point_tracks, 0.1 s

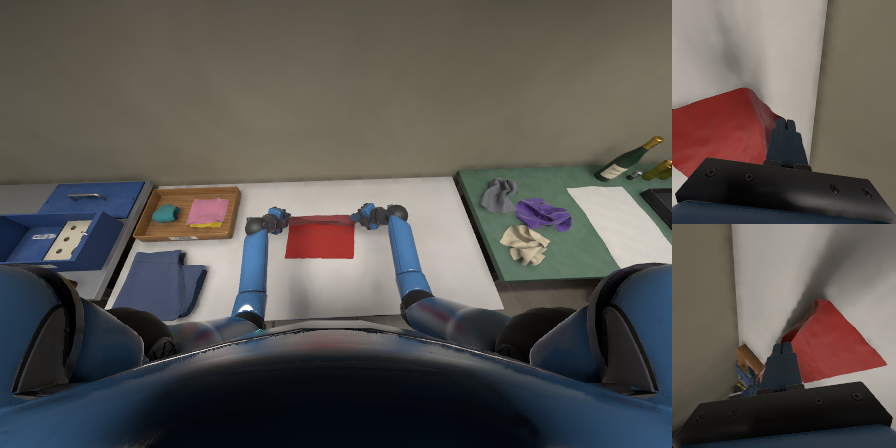R 75 -29 946, -59 0 81, 46 82 34, 2. L -209 -34 950, 22 -22 95, 22 -94 -27, 2. Base. Head 0 60. Camera 945, 0 -50 -87
0: (373.6, 215.4, 0.849)
1: (351.7, 214.0, 0.942)
2: (353.9, 218.3, 0.949)
10: (271.8, 220.9, 0.836)
11: (286.1, 212.5, 0.947)
12: (285.3, 217.4, 0.953)
base: (0.000, 0.000, 0.000)
head: (-0.002, 1.049)

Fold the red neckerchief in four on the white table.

0: (372.9, 221.1, 0.851)
1: (351.2, 219.2, 0.944)
2: (353.3, 223.0, 0.951)
10: (271.5, 226.0, 0.839)
11: (285.8, 217.2, 0.950)
12: (285.0, 221.7, 0.956)
head: (-0.003, 1.048)
